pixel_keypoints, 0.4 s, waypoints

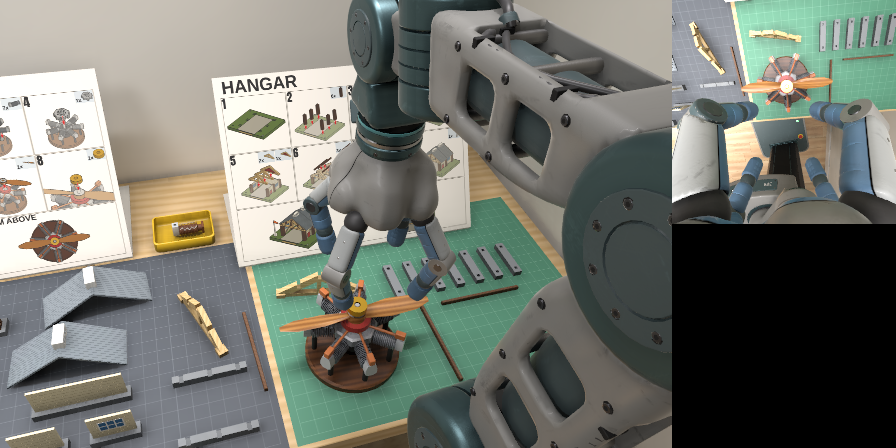R 39 43 611, -5 73 68, 83 40 -37, 92, tips 0 -55 157, 55 0 158, 0 55 157, -55 0 158. Base. Camera 688, 5 -73 -68

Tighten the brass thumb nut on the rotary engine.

done
